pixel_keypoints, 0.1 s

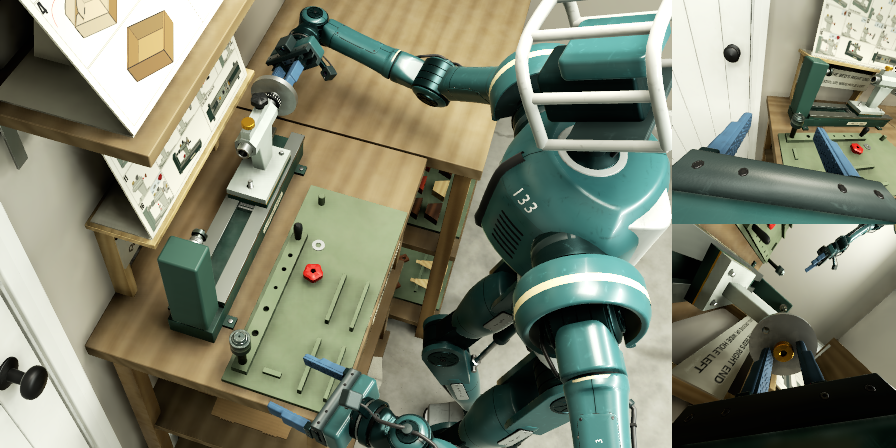R -114 -272 1577, -31 75 -58, 79 -14 -60, 34. L -64 248 1215, -82 -28 49, 54 -66 53, 86. Base. Camera 1324, 4 -59 -80

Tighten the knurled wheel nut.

R463240499430293495454298505 L522785500
